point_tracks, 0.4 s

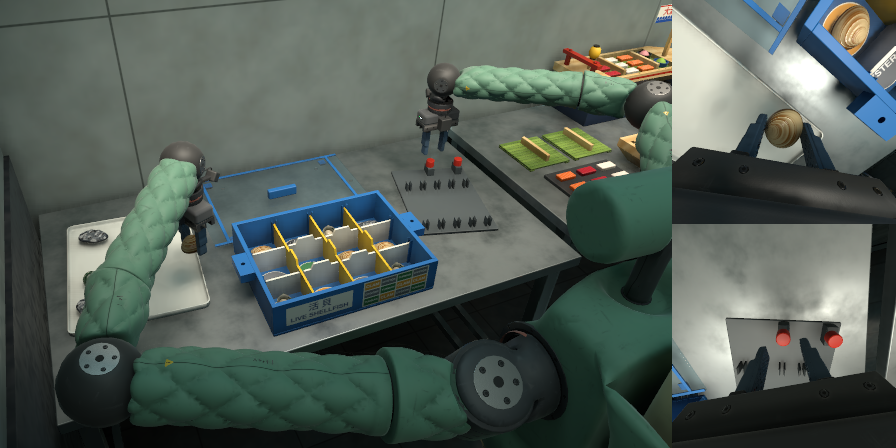R 278 -218 1665, -4 79 61, 91 -22 34, 44. L -315 43 1285, -4 79 61, 74 44 -51, 47. Base. Camera 929, 4 -79 -61
0: (438.0, 109.1, 1.591)
1: (422.4, 149.1, 1.654)
2: (441.4, 145.1, 1.676)
10: (186.6, 198.1, 1.211)
11: (202.2, 249.2, 1.268)
12: (183.6, 235.6, 1.302)
base: (0.000, 0.000, 0.000)

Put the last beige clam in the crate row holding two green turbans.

0: (438.1, 109.1, 1.591)
1: (422.5, 149.1, 1.654)
2: (441.5, 145.1, 1.676)
10: (208.1, 196.2, 1.194)
11: (226.7, 243.9, 1.262)
12: (200.0, 238.4, 1.273)
